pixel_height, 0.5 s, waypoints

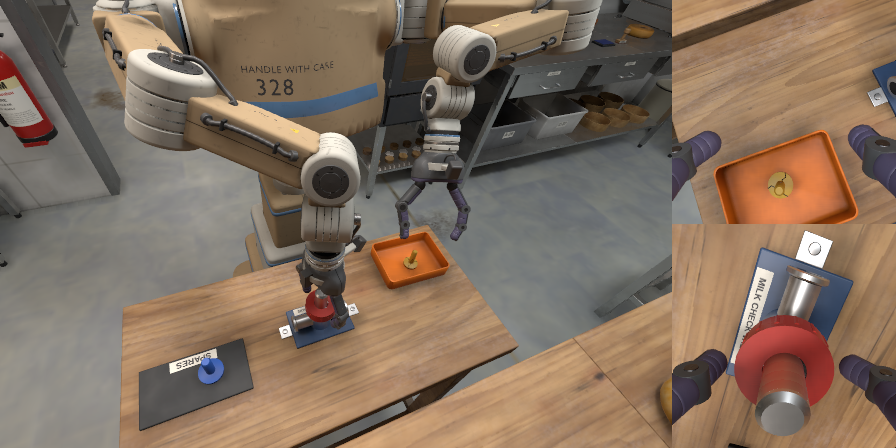R 11 556 303, 0 100 0, 62 0 -78, 70, tips 0 -44 146, 0 43 147. L 210 456 406, 1 84 -54, -100 0 -3, 80, tips 0 49 146, 0 -48 147. Base. Camera 627, 5 74 67, 100 -7 0

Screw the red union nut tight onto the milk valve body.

R321289120500500500520t500490500i500510500 L429231171500500500501t500500500i500500500
